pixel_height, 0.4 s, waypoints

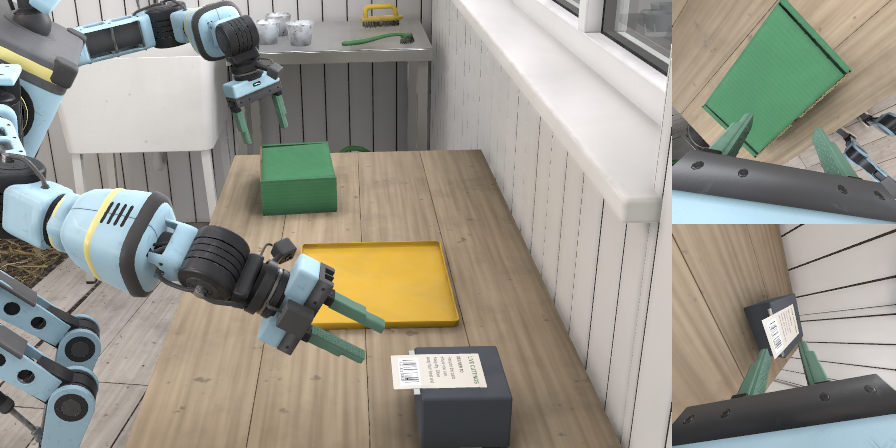R 20 543 900, 86 51 -3, 51 -86 -2, 40. L -167 521 1728, 21 98 2, -80 18 -57, 83. Base. Camera 669, -1 40 92, 100 3 0

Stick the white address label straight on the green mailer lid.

R368343116500498492488 L264129147 B500500500
